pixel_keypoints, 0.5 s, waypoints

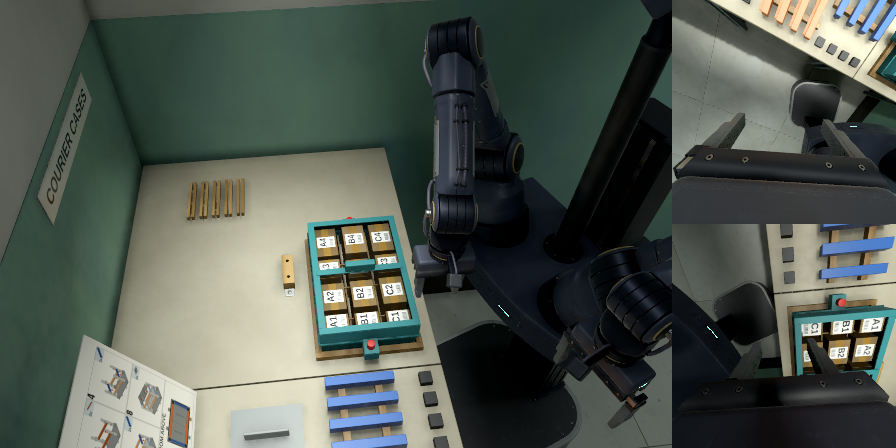R 205 133 1150, 0 67 74, -99 8 -8, 64. L 395 255 882, 1 67 74, -45 -66 60, 110. Base. Camera 1135, 0 -67 -74

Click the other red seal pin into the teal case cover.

R611541509624593507582599508 L776683500721692500780795500 B500500500
